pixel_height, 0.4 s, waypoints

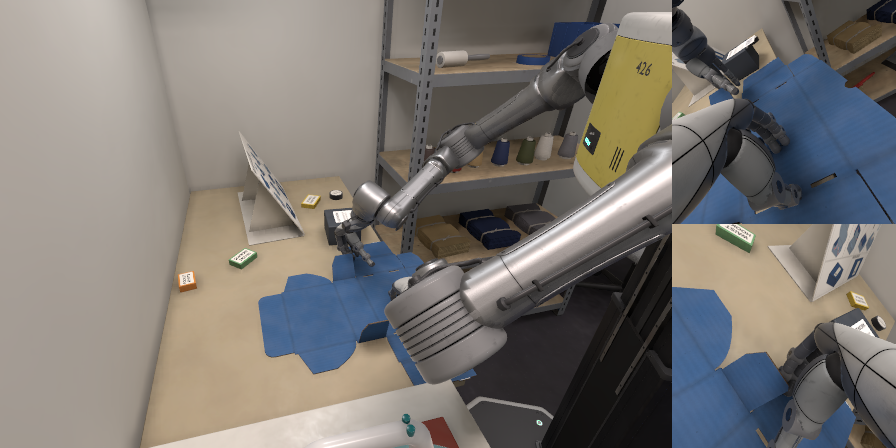R 40 658 899, 15 98 -14, -60 21 77, 65, tips 6 -32 122, 22 47 127, 6 52 130, -12 52 126. L 190 681 691, 7 100 2, 33 0 -94, 52, tips 13 -17 134, 24 -87 135, 7 -83 134, -12 -85 132. Base. Camera 700, 0 51 86, 100 0 0

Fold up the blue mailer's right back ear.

R354267047507499506499t500499501i499500501m501500499r500500500 L410316012499499500504t500501500i500501500m499493503r500500500 B500500500
